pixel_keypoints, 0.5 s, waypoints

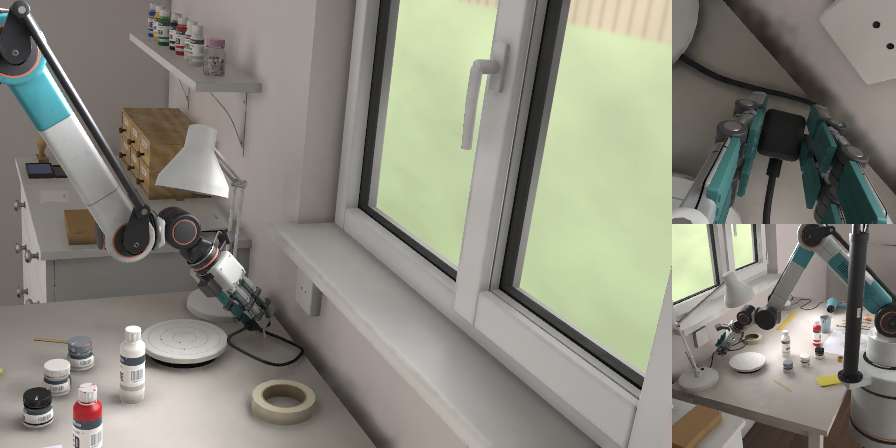R -164 181 1707, 53 69 50, 75 -10 -65, 35. Camera 809, 9 -94 -33

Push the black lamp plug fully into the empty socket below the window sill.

R384570498415634489431616505
